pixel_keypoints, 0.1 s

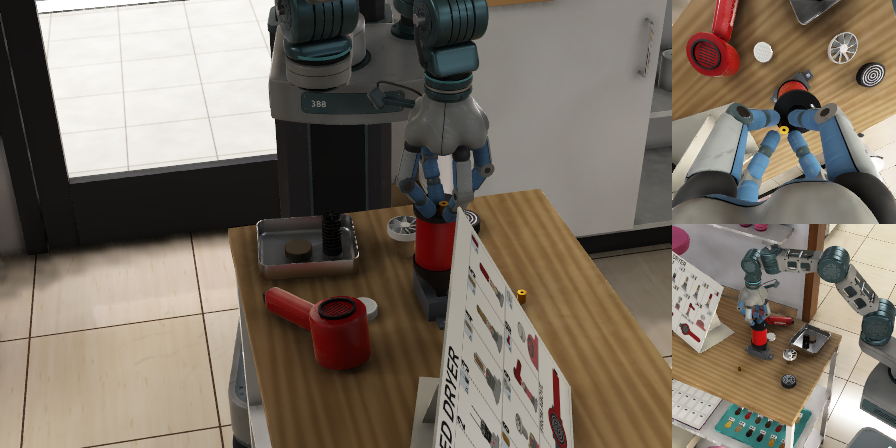R 143 -29 1383, 3 84 54, 95 -20 26, 23, tips 0 -21 157, 21 0 157, 0 21 157, -21 0 157. Base. Camera 901, -3 -84 -53

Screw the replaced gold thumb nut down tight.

R609345500595476494617455506t500499499i500500500m500500500r499500499 B500500500
